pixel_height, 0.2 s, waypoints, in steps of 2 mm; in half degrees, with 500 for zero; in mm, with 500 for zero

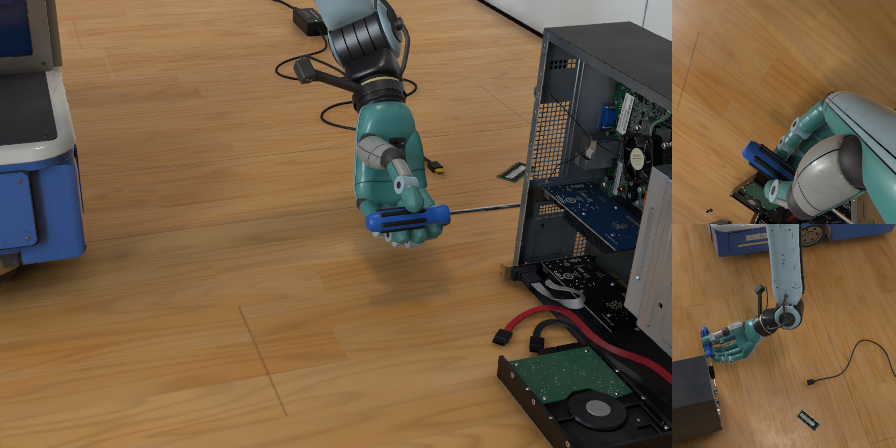R 93 483 922, 34 5 -94, -10 99 2, 18, tips 18 39 148, 25 75 150, 5 74 149, -15 72 144, -33 70 130. Camera 573, 1 47 88, 100 -3 0

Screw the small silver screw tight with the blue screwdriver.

R411214046511496503485t500520494i500489496m500494498r500497499l500500500
